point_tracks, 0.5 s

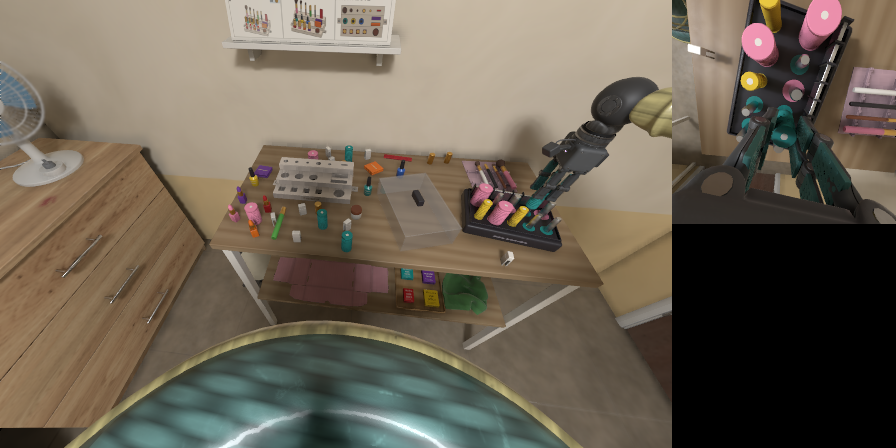R 568 -93 659, 0 64 77, 29 -74 61, 27. Camera 581, 0 -64 -77
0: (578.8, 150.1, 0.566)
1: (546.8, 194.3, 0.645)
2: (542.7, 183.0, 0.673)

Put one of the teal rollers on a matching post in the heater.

0: (568.9, 161.4, 0.590)
1: (538.8, 201.5, 0.671)
2: (535.8, 192.5, 0.694)
